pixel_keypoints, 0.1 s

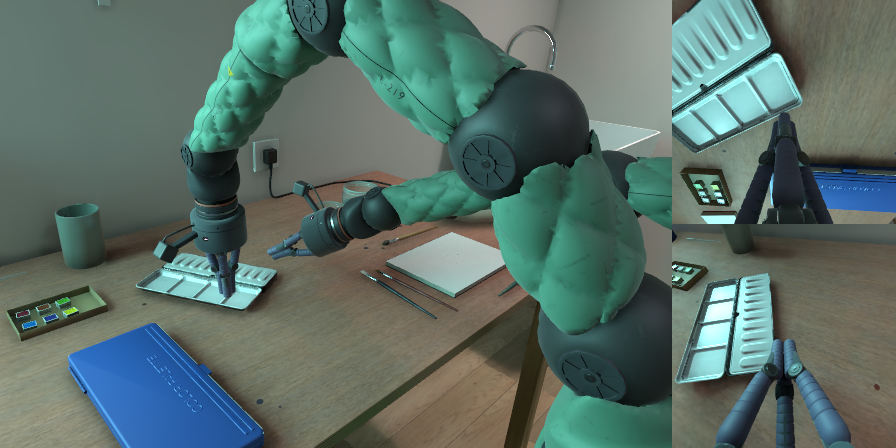R -119 55 959, -83 33 45, 11 -69 72, 2. L -183 108 816, -1 88 47, 95 15 -27, 2. Camera 473, 4 -92 -39

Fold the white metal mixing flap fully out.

R489525509439557512440548506 L405479573411575553402572551
